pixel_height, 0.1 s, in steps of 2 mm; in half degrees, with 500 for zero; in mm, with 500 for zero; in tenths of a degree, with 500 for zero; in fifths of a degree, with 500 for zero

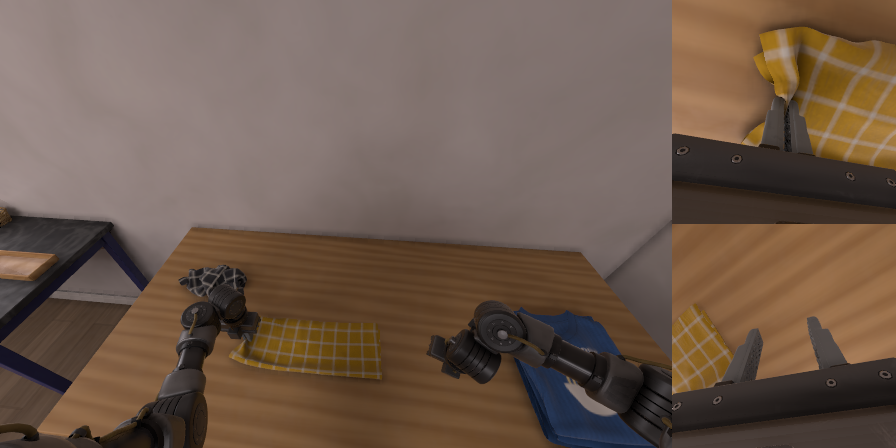R 285 717 287, 9 93 37, 90 8 -42, 51. L -286 831 391, 5 100 0, 99 -5 -9, 4. Base. Head 7 41. Camera 1649, 0 66 75, 100 0 0

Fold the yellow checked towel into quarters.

R442354466 L247336407500500500501 B500500500
